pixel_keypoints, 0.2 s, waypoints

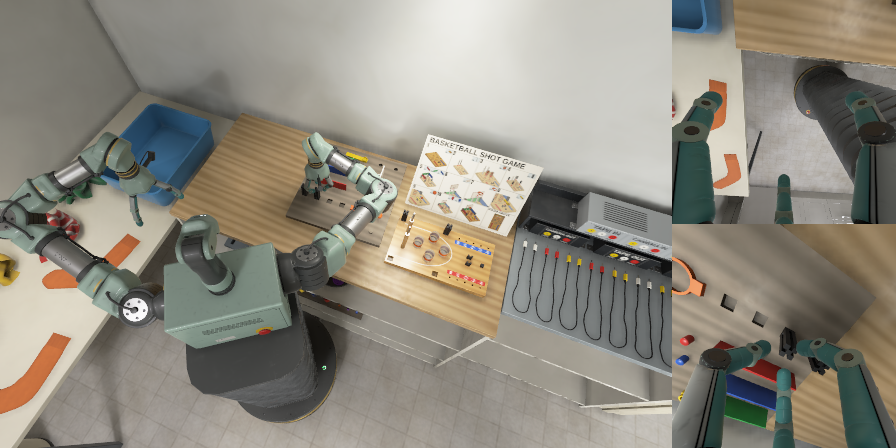R -71 -149 1428, 0 48 88, -94 -30 17, 35, tips 0 -26 146, 22 12 146, -22 13 146. L -574 -73 1126, 0 49 87, 97 -21 11, 142, tips 0 82 147, 71 -41 147, -71 -41 147. Base. Camera 1277, 0 -49 -87

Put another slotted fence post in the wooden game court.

R480418508487448508476443507t500501500i501500499m499499500 L299430500344456500291472500 B500500500
